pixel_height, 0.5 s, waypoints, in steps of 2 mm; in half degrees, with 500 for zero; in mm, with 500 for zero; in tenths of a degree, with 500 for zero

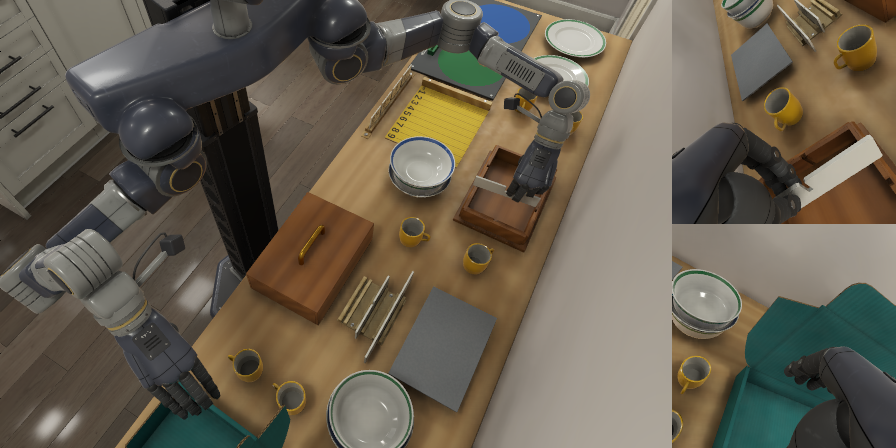R -225 749 217, 0 100 0, 70 0 -72, 96, tips 15 -12 123, 21 106 124, 4 106 125, -13 107 122, -28 104 102. L 418 908 672, 4 100 8, 46 -9 88, 0, tips 15 -40 125, 24 -54 126, 7 -54 125, -10 -42 56, -22 -42 50. Base. Camera 1877, 0 84 54, 100 0 0

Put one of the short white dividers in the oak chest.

R187366564500500500500 L518190480501506499500t501485495i499507497m499508496r500501501l501501500 B500500500
